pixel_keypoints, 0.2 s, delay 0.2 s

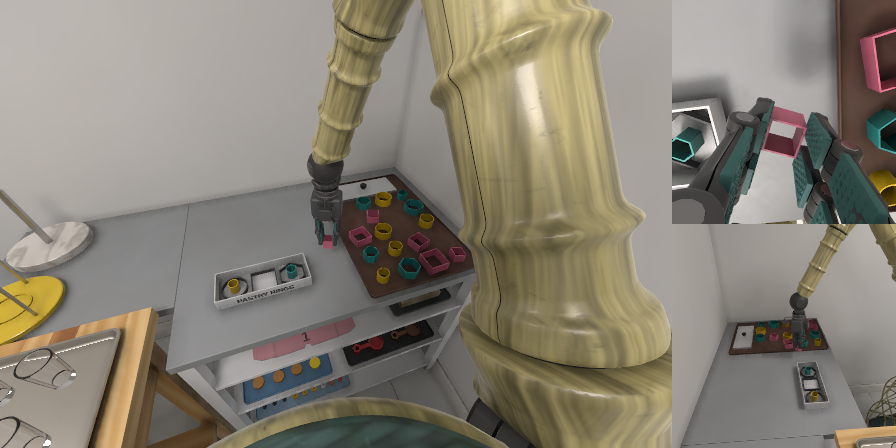R -23 34 776, 1 76 65, 100 5 -7, 29. Base. Head -24 41. Camera 1478, 0 -75 -66

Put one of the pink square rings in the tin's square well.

R456483455453533455467531463 B500500500
